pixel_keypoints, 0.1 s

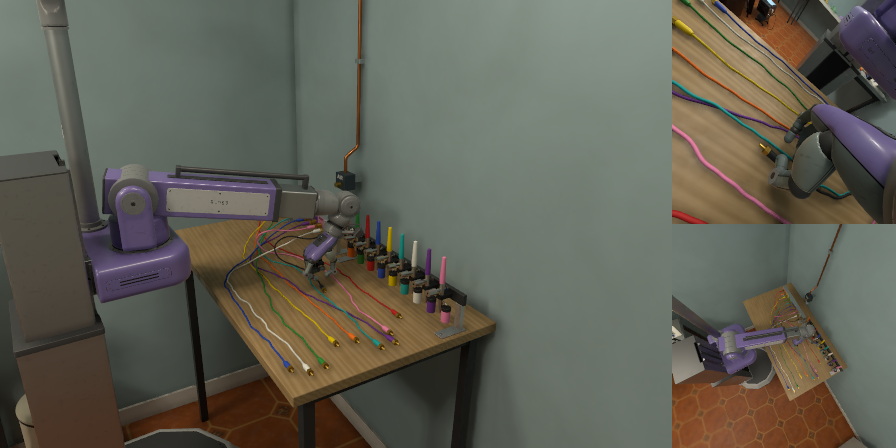R -41 160 1536, 10 91 40, -89 27 -38, 6, tips 17 30 104, 18 66 105, 6 36 87, -9 31 78, -18 32 70. Base. Camera 742, 0 -93 -36

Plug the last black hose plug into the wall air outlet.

R480530501487583502482585504t500500500i499500500m500500500r500500500l501500500 B500500500
